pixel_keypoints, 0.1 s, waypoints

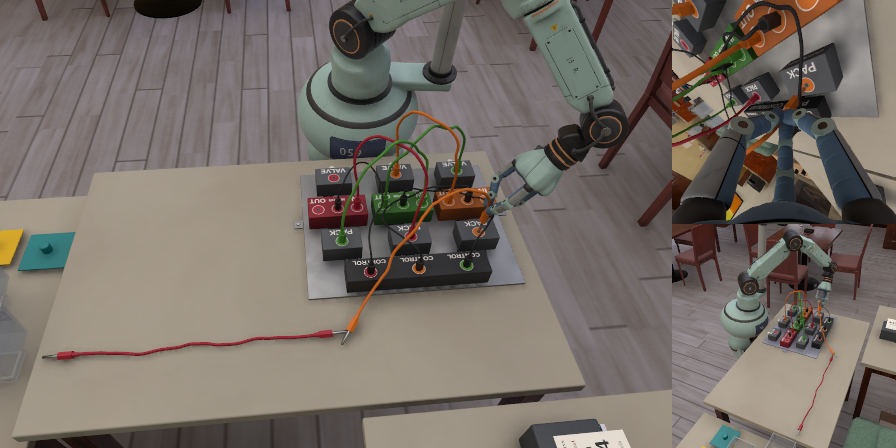R 323 -39 1025, -59 56 58, 49 82 -29, 0, tips 0 -7 148, 4 3 147, -8 8 149. Base. Camera 884, 1 -65 -76

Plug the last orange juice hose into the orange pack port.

R702420504651467503656479503t500509496i493495495m510492494 B500500500
